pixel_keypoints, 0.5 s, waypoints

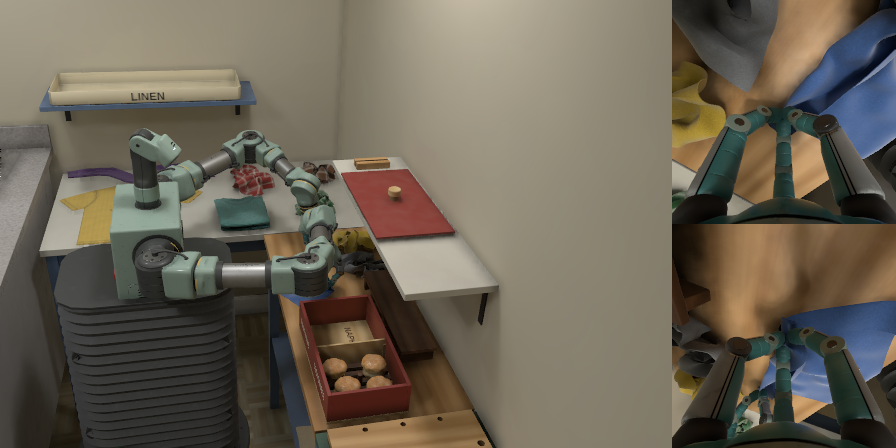R -22 177 1997, 10 78 61, -99 9 5, 3, tips 0 -6 145, 10 7 146, -9 4 146. L -58 99 2134, 15 90 40, -13 42 -90, 0, tips 0 6 147, 6 -7 146, -5 -3 145. Base. Camera 1156, 4 -87 -49

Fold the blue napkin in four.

R487541500502584500482587501t500476501i515508500m484511501 L475494500481547497482541502t500482489i481514486m518511487 B500500500
